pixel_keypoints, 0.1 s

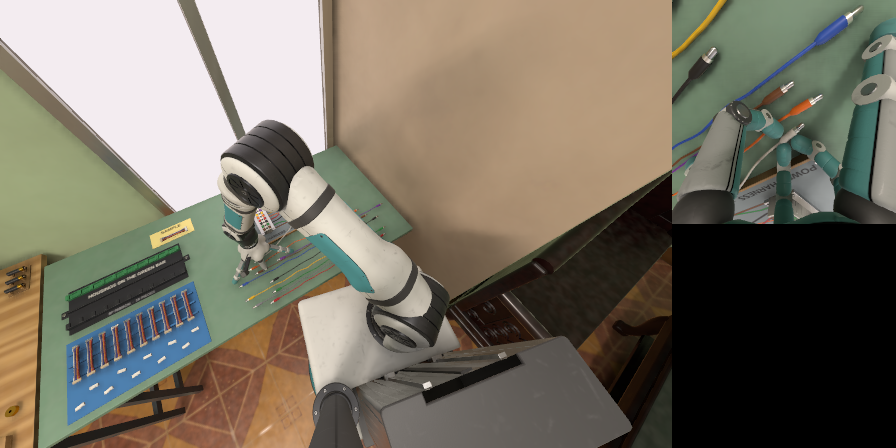R -284 134 893, -1 51 86, -53 -73 43, 16, tips 0 -15 132, 113 -37 129, 10 13 133, -10 13 133, -111 -36 131. Base. Camera 832, 0 -52 -85

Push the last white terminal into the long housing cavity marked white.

R416531502428558499423543504t500497502i500500500m500500500r500501501l499499498 B500500500
